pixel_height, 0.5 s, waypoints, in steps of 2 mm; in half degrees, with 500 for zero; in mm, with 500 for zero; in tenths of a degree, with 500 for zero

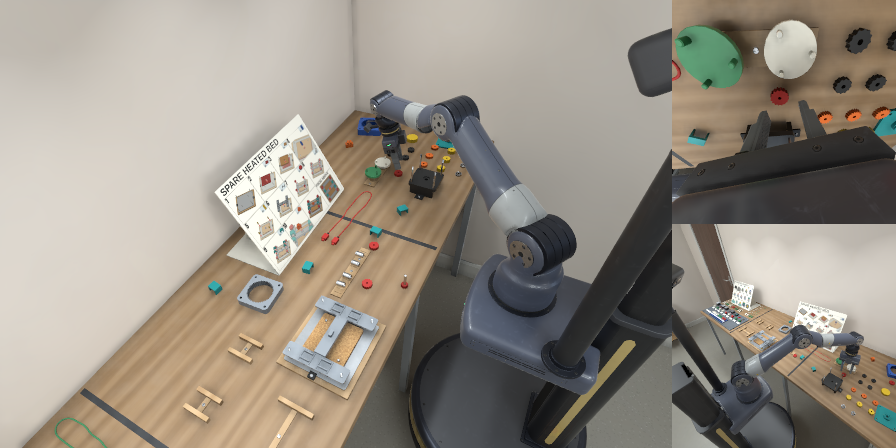R 167 876 1203, 25 97 -6, 25 0 97, 43. Base. Camera 1753, -4 70 72, 100 6 0

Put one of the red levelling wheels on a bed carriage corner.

R397162435500500500500 B500500500
